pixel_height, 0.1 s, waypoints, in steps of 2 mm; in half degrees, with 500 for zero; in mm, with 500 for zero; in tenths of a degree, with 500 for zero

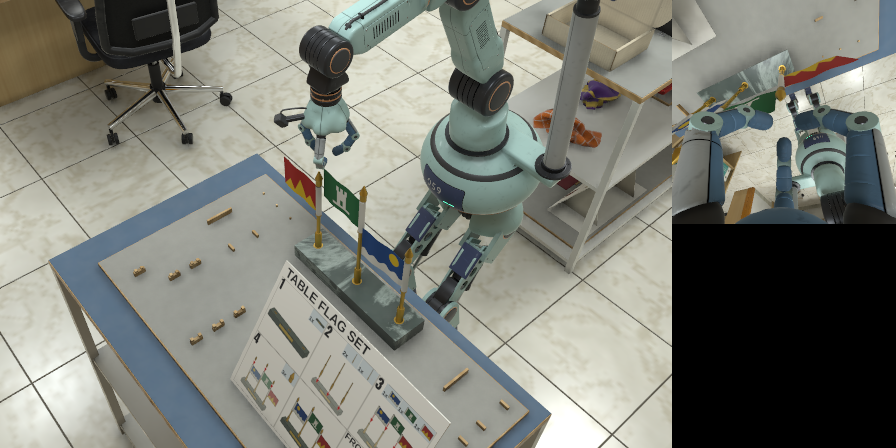R 3 983 1099, 1 100 1, 22 -1 98, 28, tips 0 -22 132, 19 11 132, -19 11 132. Base. Camera 2137, 2 73 68, 100 -2 0

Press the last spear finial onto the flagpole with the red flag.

R351128597503497498501t500500500i500500500m500500500
